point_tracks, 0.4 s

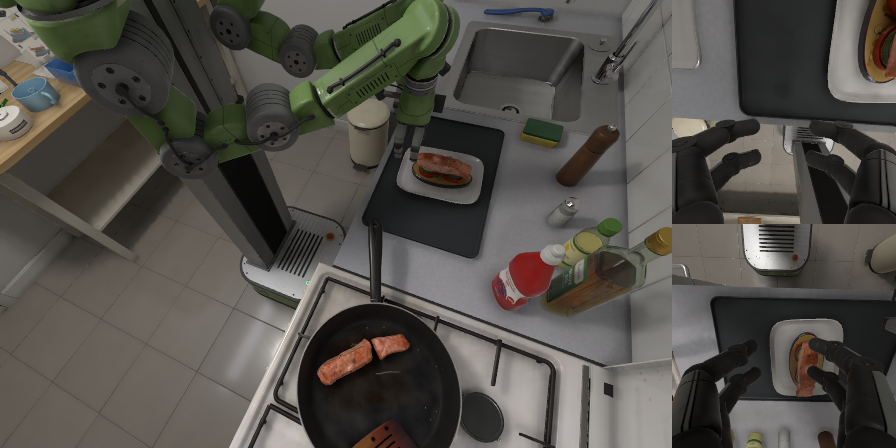R 173 -186 708, 9 51 86, 35 -82 45, 55, tips 18 -36 147, 18 35 146, -18 35 146, -18 -36 146. L 203 -333 865, 9 51 86, -34 82 -45, 48, tips 19 32 131, 18 -32 131, -18 -32 131, -18 31 131. Base. Camera 681, -9 -51 -86
0: (416.3, 98.9, 0.606)
1: (405.3, 154.7, 0.691)
2: (412.9, 132.0, 0.725)
3: (0.018, -0.036, 0.147)
4: (0.018, 0.035, 0.146)
5: (-0.018, 0.035, 0.146)
6: (-0.018, -0.036, 0.146)
10: (411.7, 65.7, 0.762)
11: (403.4, 113.7, 0.849)
12: (409.0, 98.4, 0.880)
13: (0.019, 0.032, 0.131)
14: (0.018, -0.032, 0.131)
15: (-0.018, -0.032, 0.131)
16: (-0.018, 0.031, 0.131)
base: (0.000, 0.000, 0.000)

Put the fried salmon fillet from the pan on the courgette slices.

done
